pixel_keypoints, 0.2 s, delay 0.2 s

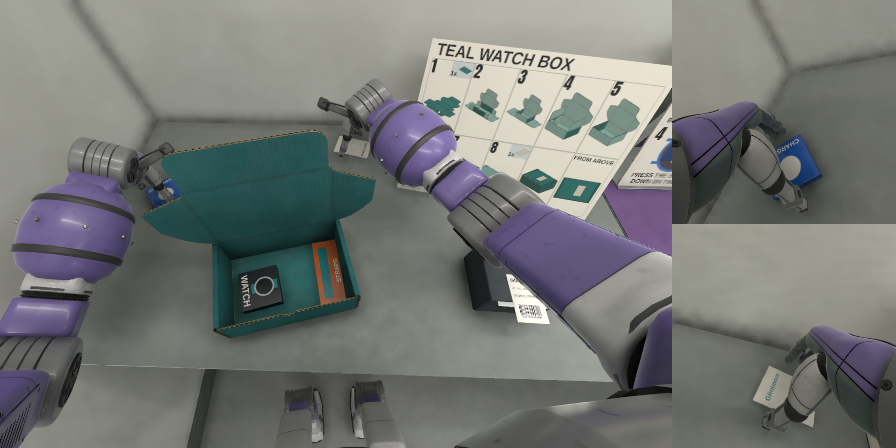R 29 -220 715, -24 43 87, 27 -83 48, 53, tips 15 0 124, 15 93 125, 6 44 74, -10 40 66. L -401 -84 638, 5 43 90, 68 65 -35, 90, tips 15 6 124, 23 -100 125, 6 -99 125, -10 -40 66. Base. Head -6 60. Camera 1389, 0 -50 -87

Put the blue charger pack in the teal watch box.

R524318507506389507513360506t500500500i500500500m500500499r500500500 L289395505338466506317426502t500500500i500500500m500500500r500500500
